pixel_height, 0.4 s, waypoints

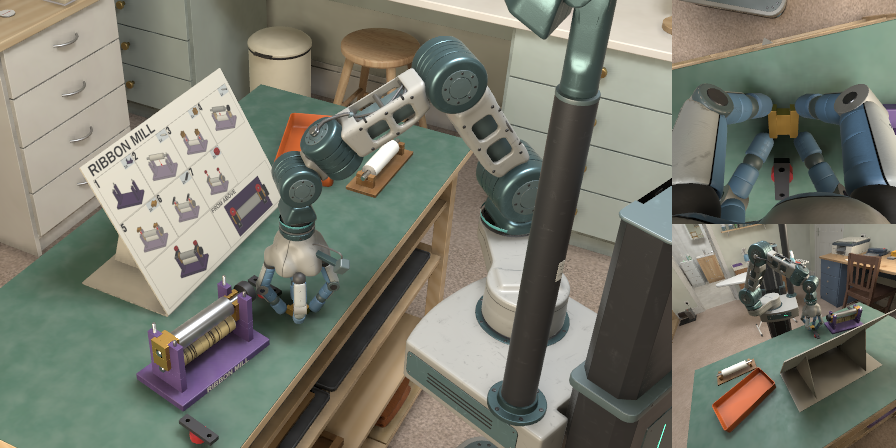R -45 1062 1219, 0 100 0, -99 0 -10, 38, tips 0 -29 157, 28 0 157, 0 28 158, -29 0 157. Base. Camera 1090, 1 59 81, 100 -2 0

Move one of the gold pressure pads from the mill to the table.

R297306020500500500499t500499500i501500500m500501500r499500500 B500500500
